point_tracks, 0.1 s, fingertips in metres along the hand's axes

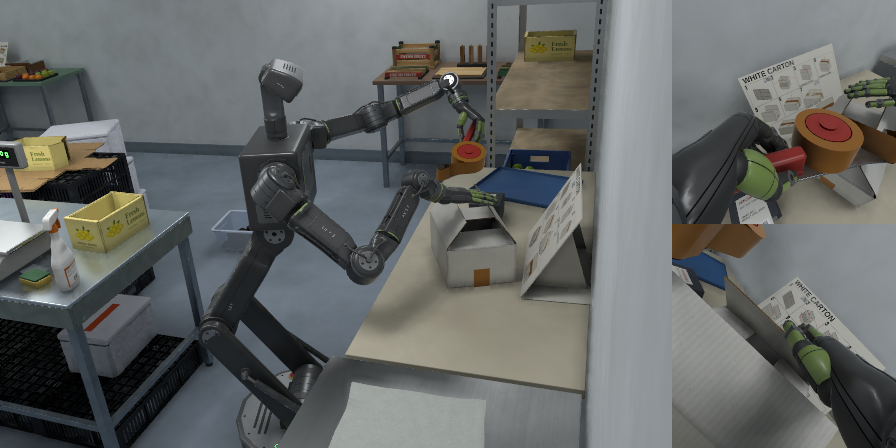R 384 -17 1965, 37 80 48, 88 -46 9, 30, tips 55 104 74, 27 143 96, 5 153 102, -18 145 98, -40 123 85. L 439 -274 2188, -19 98 1, -86 -17 49, 16, tips 15 -30 124, 19 -62 126, 4 -60 125, -12 -53 121, -27 -56 108. Base. Camera 1845, -9 -90 -42
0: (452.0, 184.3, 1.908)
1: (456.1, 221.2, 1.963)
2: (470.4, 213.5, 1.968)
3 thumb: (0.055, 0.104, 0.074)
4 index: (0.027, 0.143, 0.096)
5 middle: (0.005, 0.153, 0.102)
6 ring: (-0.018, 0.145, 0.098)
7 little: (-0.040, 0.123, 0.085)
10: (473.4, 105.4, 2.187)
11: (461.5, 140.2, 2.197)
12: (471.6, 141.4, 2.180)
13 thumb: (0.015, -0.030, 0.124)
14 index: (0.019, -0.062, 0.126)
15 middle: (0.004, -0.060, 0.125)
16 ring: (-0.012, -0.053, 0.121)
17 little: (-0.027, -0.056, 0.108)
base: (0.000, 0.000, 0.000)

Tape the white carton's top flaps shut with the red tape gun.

0: (449.9, 190.6, 1.930)
1: (453.5, 227.1, 1.985)
2: (468.0, 219.9, 1.989)
3 thumb: (0.056, 0.104, 0.074)
4 index: (0.027, 0.144, 0.096)
6 ring: (-0.018, 0.145, 0.097)
10: (474.4, 110.0, 2.176)
11: (464.2, 145.1, 2.180)
12: (470.1, 145.8, 2.170)
13 thumb: (0.014, -0.068, 0.106)
14 index: (0.020, -0.037, 0.115)
15 middle: (0.005, -0.048, 0.119)
16 ring: (-0.012, -0.048, 0.118)
